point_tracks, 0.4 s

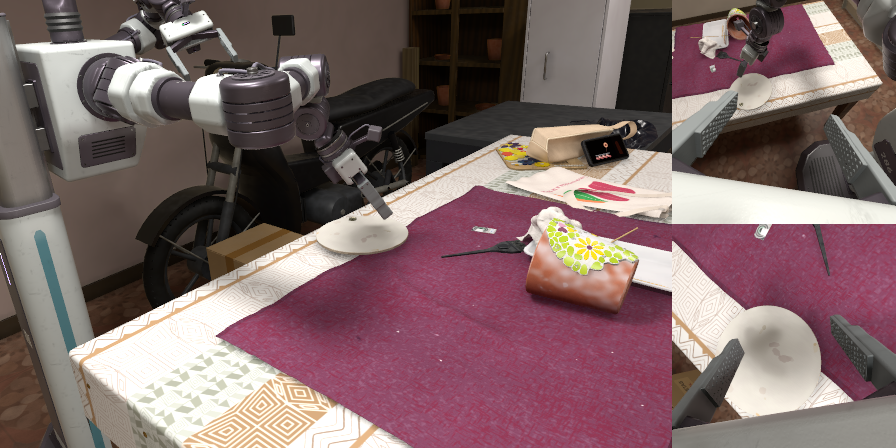R 83 -47 1092, 58 68 45, 22 41 -89, 104. L -277 -350 1171, 53 77 -37, -85 45 -29, 104. Camera 487, -5 -92 -39
0: (342.0, 156.9, 1.038)
1: (367.4, 189.4, 1.147)
2: (384.6, 211.7, 1.037)
10: (185.6, 29.1, 1.215)
11: (182.6, 74.0, 1.153)
12: (234.3, 53.6, 1.189)

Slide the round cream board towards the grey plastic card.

done
